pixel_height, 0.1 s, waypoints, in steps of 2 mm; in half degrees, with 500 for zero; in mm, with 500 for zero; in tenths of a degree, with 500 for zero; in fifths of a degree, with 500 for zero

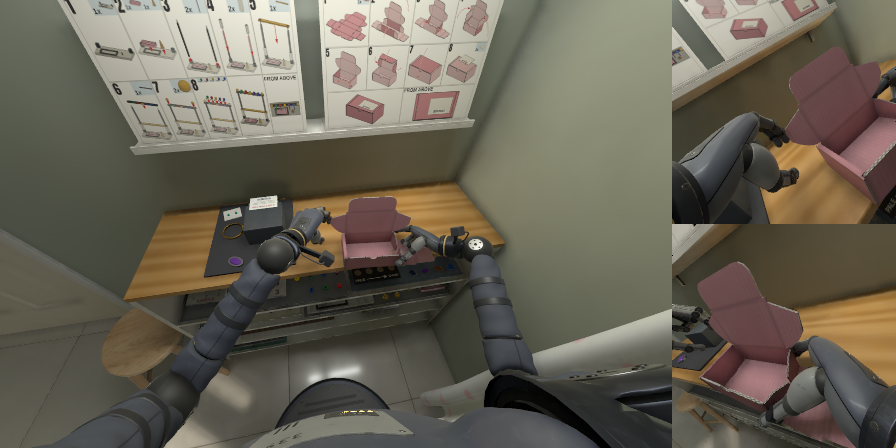R 177 573 407, -84 52 -15, -18 -1 98, 91, tips 17 -10 124, 25 98 126, 7 95 125, -10 43 56, -22 42 51. L -35 503 419, 26 87 43, -23 49 -84, 41, tips 15 -19 124, 22 -74 125, 6 -75 125, -10 -40 66, -22 -39 60. Base. Head -9 49. Camera 1421, 0 75 66, 100 0 0

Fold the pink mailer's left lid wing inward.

R391248421500498500485t490529503i499489502m498487499r500499500l501499501 L330239458500501500501t500500500i501498501r500501499l500500500 B500500500 E501500
